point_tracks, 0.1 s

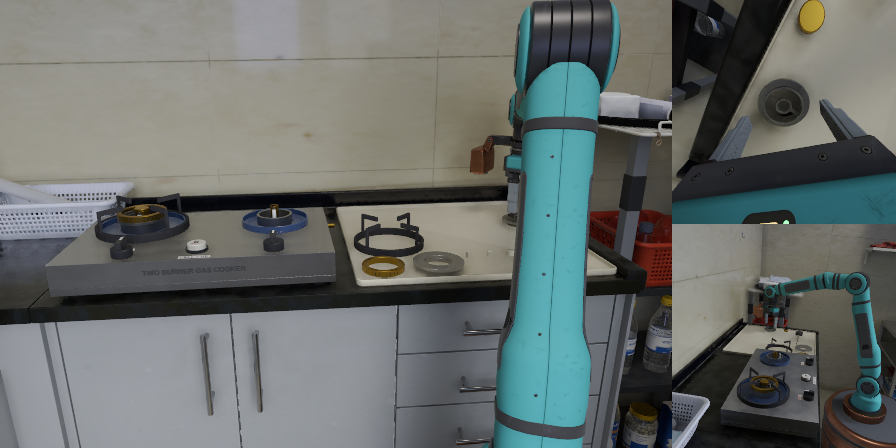R 451 -51 1278, 2 95 30, -64 24 -73, 95. Camera 402, -2 -95 -30
0: (524.2, 153.2, 1.242)
1: (528.3, 197.1, 1.320)
2: (510.5, 207.3, 1.236)

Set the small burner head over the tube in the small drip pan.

0: (523.5, 159.6, 1.246)
1: (527.5, 203.1, 1.325)
2: (509.8, 213.5, 1.241)
